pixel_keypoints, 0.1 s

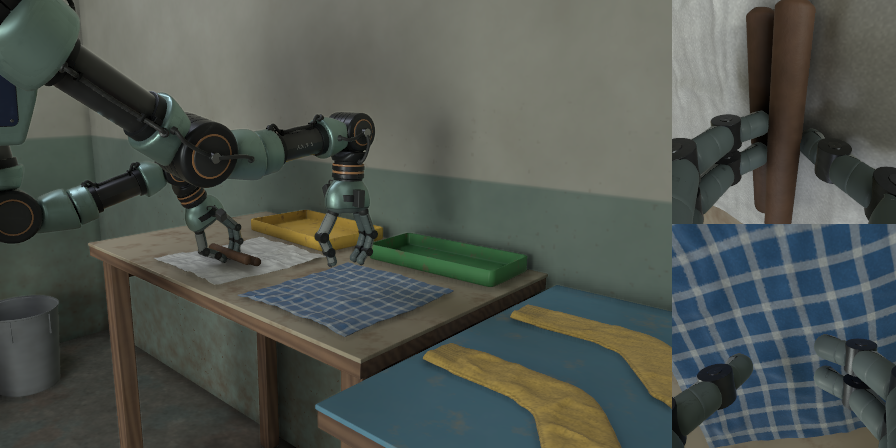R 18 62 1115, -3 98 19, 84 -8 54, 40, tips 0 -29 145, 12 28 146, -12 28 146. L -249 63 1356, 38 77 52, -63 62 -47, 17, tips 0 18 145, 12 -17 147, -12 -17 146. Base. Camera 382, 0 -98 -22

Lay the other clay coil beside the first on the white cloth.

R510454500494550499522545502t500500500i500500500m500500500 L366480500388545503395535498t500494498i500505498m500504499 B500500500
